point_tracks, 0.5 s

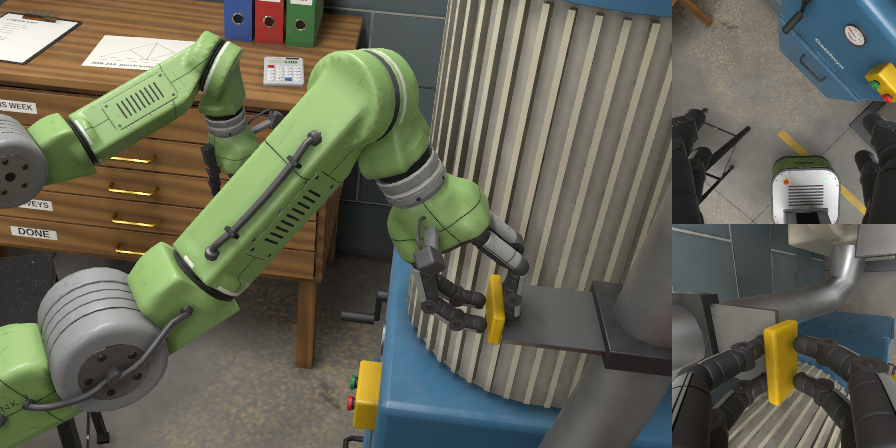R 152 78 799, 52 74 43, -85 38 37, 18, tips 18 -19 147, 18 16 146, -18 15 145, -18 -18 147. L -139 -30 1290, 13 76 64, 59 46 -66, 126, tips 18 74 147, 18 -74 147, -18 -74 147, -18 74 147. Camera 1718, 6 -83 -55
0: (432.9, 211.2, 0.748)
1: (507.7, 295.7, 0.792)
2: (472.1, 309.1, 0.806)
3: (0.018, -0.019, 0.147)
4: (0.018, 0.016, 0.146)
5: (-0.018, 0.015, 0.145)
6: (-0.018, -0.018, 0.147)
10: (231.5, 142.1, 1.213)
11: (272.0, 225.4, 1.242)
12: (224.6, 184.1, 1.339)
13: (0.018, 0.074, 0.147)
14: (0.018, -0.074, 0.147)
15: (-0.018, -0.074, 0.147)
16: (-0.018, 0.074, 0.147)

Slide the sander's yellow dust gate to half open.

0: (397.7, 180.9, 0.735)
1: (505.3, 253.1, 0.765)
2: (430.9, 289.1, 0.799)
3: (0.018, -0.040, 0.146)
4: (0.018, 0.038, 0.147)
5: (-0.018, 0.038, 0.146)
6: (-0.018, -0.041, 0.146)
10: (230.8, 235.0, 1.223)
11: (287.1, 304.6, 1.257)
12: (242.9, 257.1, 1.358)
